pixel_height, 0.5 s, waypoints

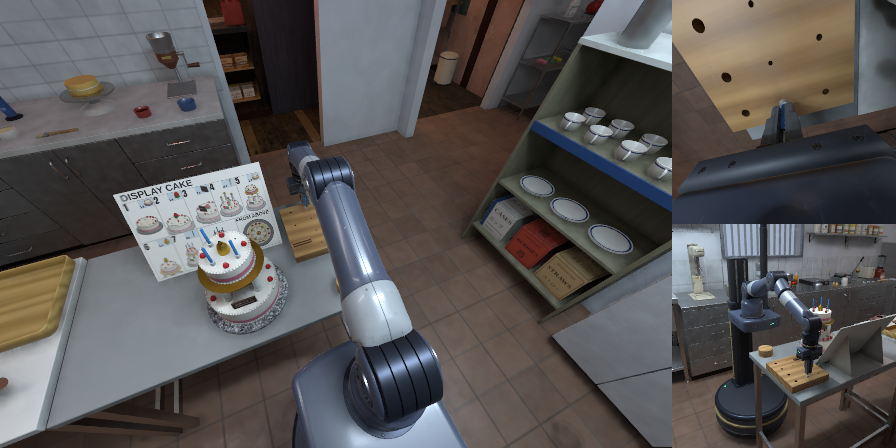R -117 709 716, 0 100 1, -93 0 -37, 6. Base. Camera 779, 0 76 65, 100 0 0

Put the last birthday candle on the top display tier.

R303195108500500500494 B500500500
